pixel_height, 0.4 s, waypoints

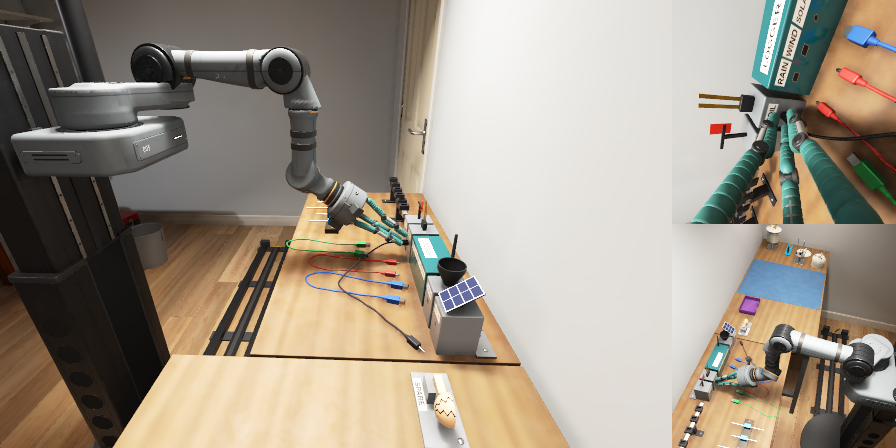R 166 393 754, 83 56 -4, -32 41 -85, 15. Base. Camera 457, 0 42 91, 100 1 0

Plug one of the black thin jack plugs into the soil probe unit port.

R403235066499499497485 B500501500
